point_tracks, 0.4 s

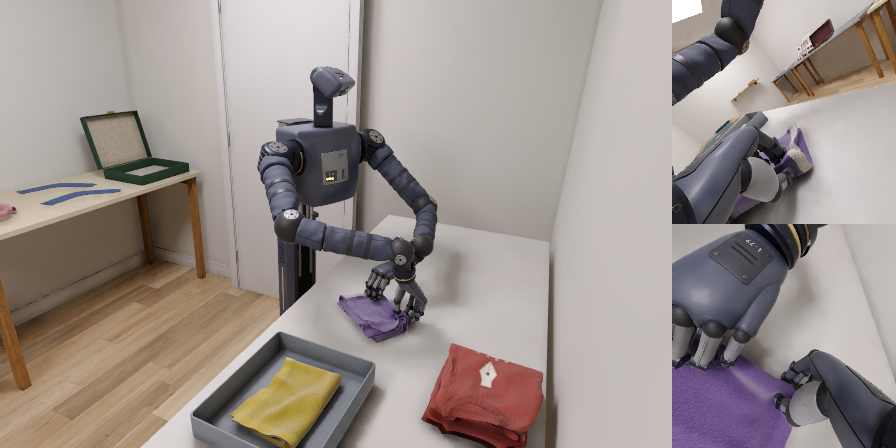R 188 273 1278, -34 92 18, 81 19 55, 5, tips 17 41 122, 20 62 125, 4 61 125, -13 57 122, -28 58 110. L 123 227 1394, -33 93 17, 80 19 57, 5, tips 17 -43 121, 20 -64 126, 4 -63 125, -13 -60 122, -27 -60 110. Base. Camera 742, 2 -93 -36
0: (413.7, 278.9, 1.257)
1: (395.5, 315.3, 1.271)
2: (401.8, 315.9, 1.285)
3: (0.017, 0.041, 0.122)
4: (0.020, 0.062, 0.125)
5: (0.004, 0.061, 0.125)
6: (-0.013, 0.057, 0.122)
7: (-0.028, 0.058, 0.110)
10: (386.6, 259.6, 1.374)
11: (376.3, 294.1, 1.402)
12: (370.4, 293.3, 1.387)
13: (0.017, -0.043, 0.121)
14: (0.020, -0.064, 0.126)
15: (0.004, -0.063, 0.125)
16: (-0.013, -0.060, 0.122)
17: (-0.027, -0.060, 0.110)
base: (0.000, 0.000, 0.000)

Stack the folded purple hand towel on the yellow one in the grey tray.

0: (409.2, 266.2, 1.228)
1: (392.9, 303.9, 1.248)
2: (398.2, 304.2, 1.259)
3: (0.018, 0.063, 0.112)
4: (0.020, 0.045, 0.119)
5: (0.005, 0.054, 0.122)
6: (-0.012, 0.057, 0.122)
10: (380.7, 247.3, 1.346)
11: (371.6, 282.7, 1.375)
12: (366.6, 282.3, 1.364)
13: (0.018, -0.062, 0.112)
14: (0.021, -0.045, 0.119)
15: (0.005, -0.055, 0.122)
16: (-0.012, -0.056, 0.121)
17: (-0.027, -0.059, 0.109)
